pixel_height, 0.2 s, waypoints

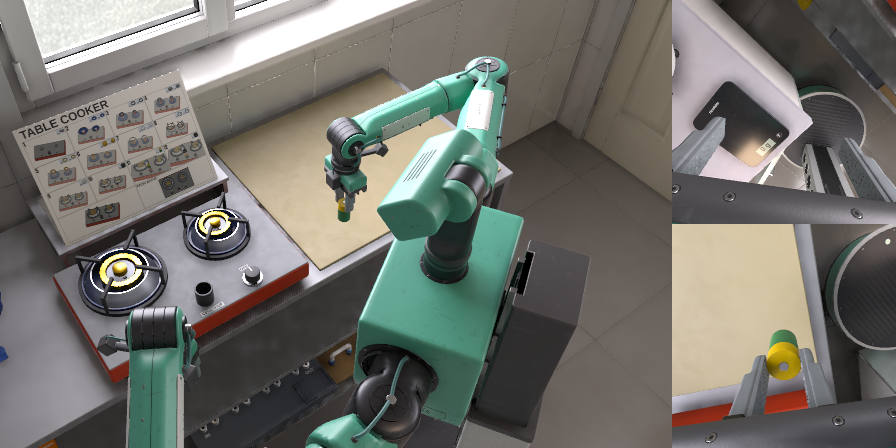R 60 1273 1197, 1 100 0, 56 0 -83, 30. L -233 1105 577, 0 100 0, 36 0 93, 110. Base. Camera 1428, 2 75 66, 100 -3 0

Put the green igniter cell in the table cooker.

R326208162500500500471 L176399322500500500500 B500500500
